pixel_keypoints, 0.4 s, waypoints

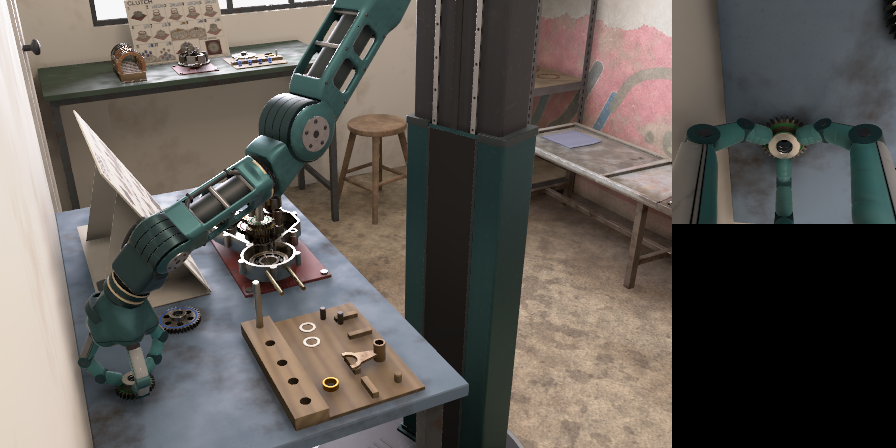R -299 237 1020, 2 90 43, 100 -3 1, 31, tips 0 -23 137, 20 12 137, -21 12 137. Base. Camera 1451, -3 -90 -43

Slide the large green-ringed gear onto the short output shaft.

R286635501288738501310736501t500509494i486492491m515492491 B500500500
